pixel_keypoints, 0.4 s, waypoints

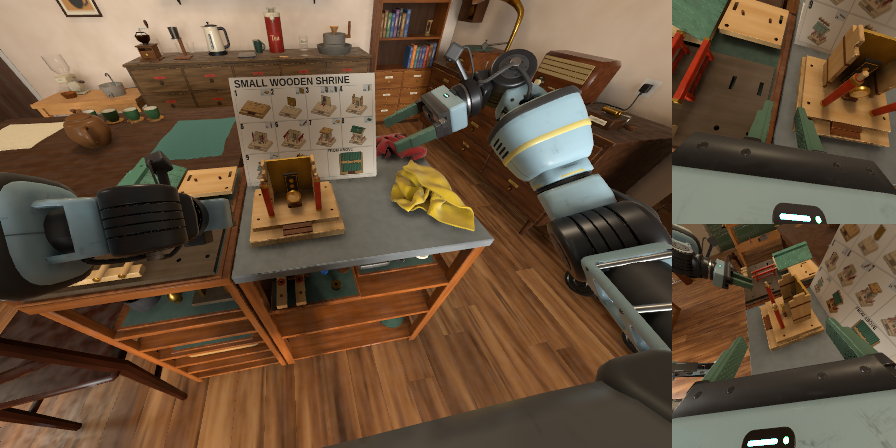R 124 -194 473, -90 32 31, -2 -71 70, 110. L -242 -16 457, -14 -5 99, 98 -13 13, 32. Base. Head -10 46. Camera 1232, 0 -69 -72

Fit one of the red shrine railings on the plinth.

R617320499 L267525469336507478304513476
